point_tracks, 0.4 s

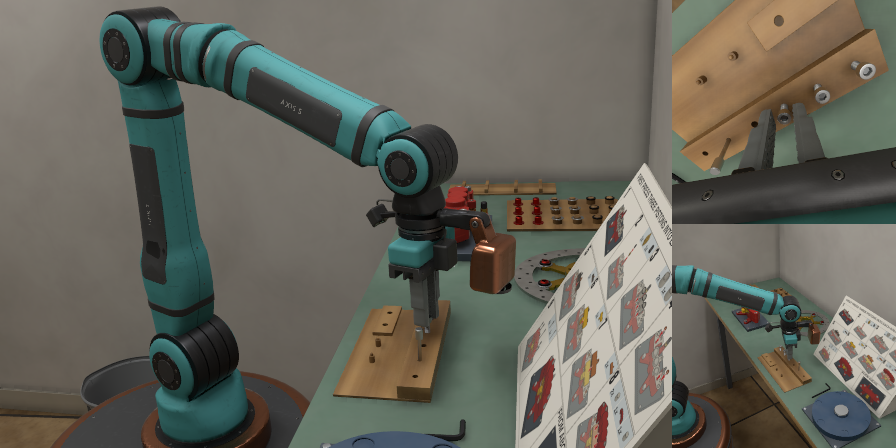R 128 127 999, 9 94 32, 57 -31 76, 19. Camera 505, -9 -94 -32
0: (421.0, 232.9, 0.960)
1: (418.7, 318.0, 0.984)
2: (431.6, 306.7, 1.014)

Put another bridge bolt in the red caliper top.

0: (421.0, 233.0, 0.960)
1: (422.0, 315.2, 0.991)
2: (428.6, 309.4, 1.006)
